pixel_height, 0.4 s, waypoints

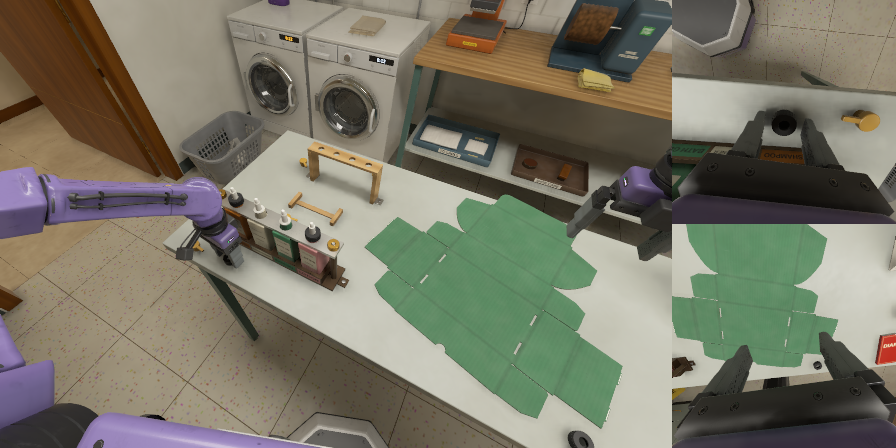R 452 392 283, 0 100 0, 90 0 -44, 94. L -270 628 399, 0 100 0, -83 0 56, 51. Base. Camera 649, 0 78 62, 100 0 0

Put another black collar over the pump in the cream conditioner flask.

R609238256 L229256015500500500460 B500500500
